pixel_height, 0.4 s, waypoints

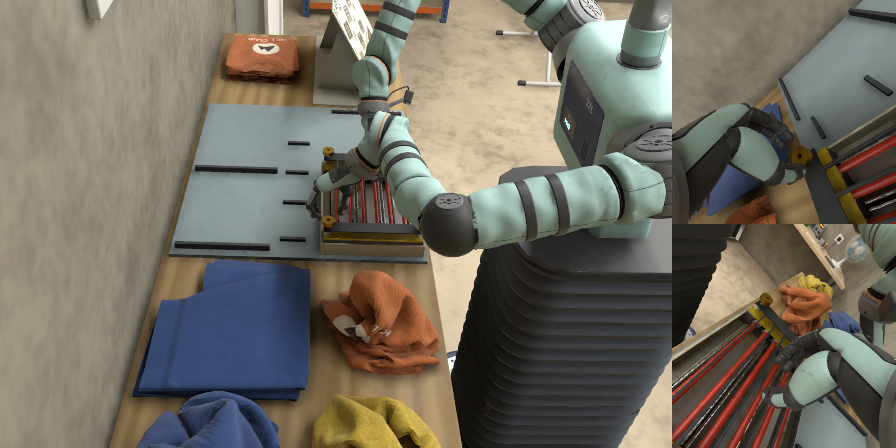R 122 817 1115, 0 100 -1, 1 -1 -100, 30, tips 13 18 105, 20 61 105, 6 60 106. L 25 819 981, 0 100 0, 98 0 18, 30, tips 13 -18 105, 20 -60 106, 5 -61 106. Base. Camera 927, 3 66 75, 100 -5 0

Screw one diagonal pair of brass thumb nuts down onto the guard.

R384163109500448500499t500500500i500500500m500500500 L328210108500500500499t500500500i500500500m500500500 B500500500
